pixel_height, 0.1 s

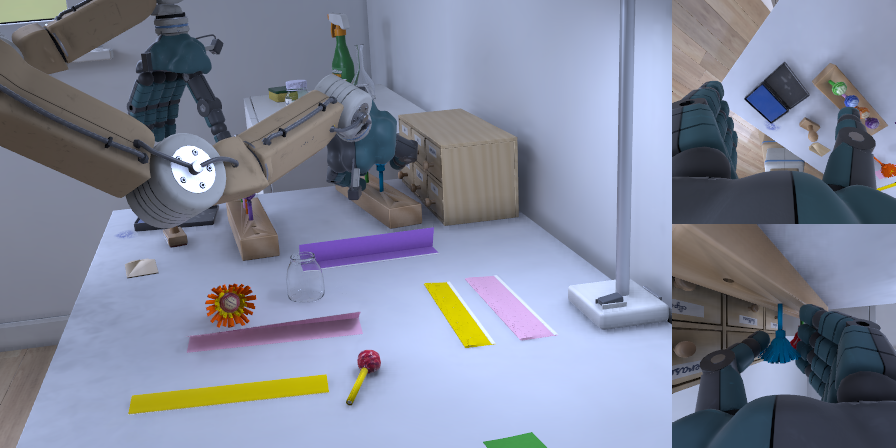R 47 334 1499, 21 52 83, -97 -2 26, 41, tips 0 -35 181, 43 31 184, 14 31 184, -14 31 184, -43 31 184. L -298 267 1545, 0 100 0, 80 0 -60, 156, tips 0 97 180, 43 -93 183, 14 -93 183, -14 -93 183, -43 -93 183. Camera 428, -2 29 96, 100 8 0

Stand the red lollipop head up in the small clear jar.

R376159093500500500501t500499500i500500500m500500500r500501500l500501500 L184132161
